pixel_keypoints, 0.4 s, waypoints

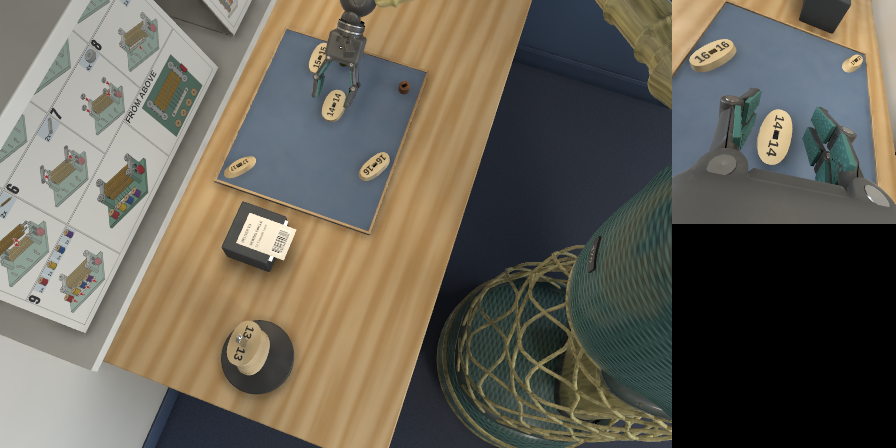R -6 -312 1470, -25 85 46, -94 -33 10, 67. Base. Camera 1369, 0 -32 -95

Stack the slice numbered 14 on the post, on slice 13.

R509247527 B500500500
